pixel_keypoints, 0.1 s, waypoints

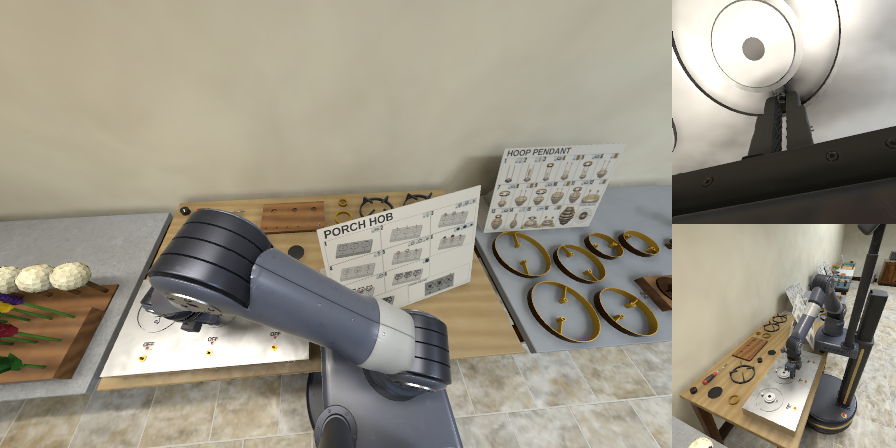R -358 285 657, 0 59 81, 100 4 -3, 8. Base. Camera 778, 0 -59 -81

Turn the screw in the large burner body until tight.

R356625501375640505379644497 B501500500
